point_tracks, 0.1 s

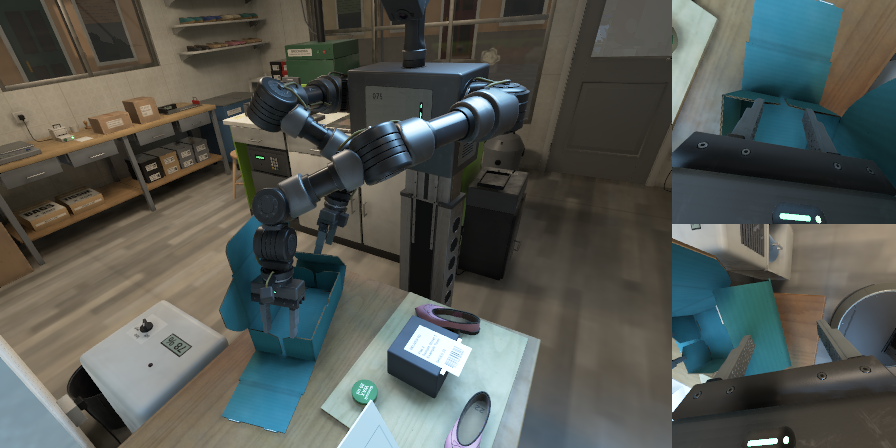R -36 63 1018, -26 91 32, 31 -24 92, 88. L -126 238 778, 0 95 30, -95 -9 29, 55. Base. Camera 1500, -8 -85 -52
0: (333.4, 206.9, 0.979)
1: (316.6, 249.9, 0.968)
2: (328.9, 239.1, 1.067)
10: (276.7, 280.0, 0.742)
11: (264.6, 324.9, 0.789)
12: (294.5, 330.8, 0.767)
base: (0.000, 0.000, 0.000)

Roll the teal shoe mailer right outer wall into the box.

0: (331.7, 214.0, 0.958)
1: (311.8, 257.0, 0.946)
2: (325.0, 246.0, 1.047)
10: (277.0, 283.1, 0.745)
11: (265.5, 327.4, 0.793)
12: (295.5, 333.3, 0.771)
